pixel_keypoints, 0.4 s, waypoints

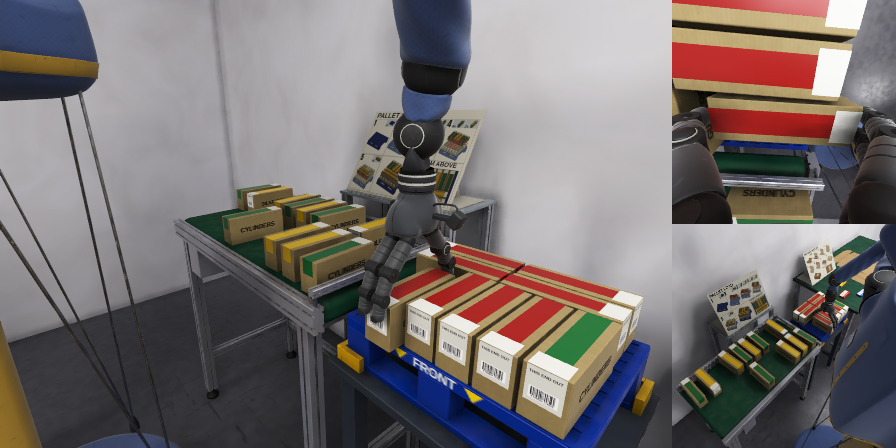R 133 115 638, 3 95 30, -77 21 -60, 152, tips 0 -103 169, 15 102 171, -15 102 170. Base. Camera 372, -2 -96 -30

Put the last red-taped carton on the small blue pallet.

R574493487605562494542620501t500495497i500504497m500505497 B500500500
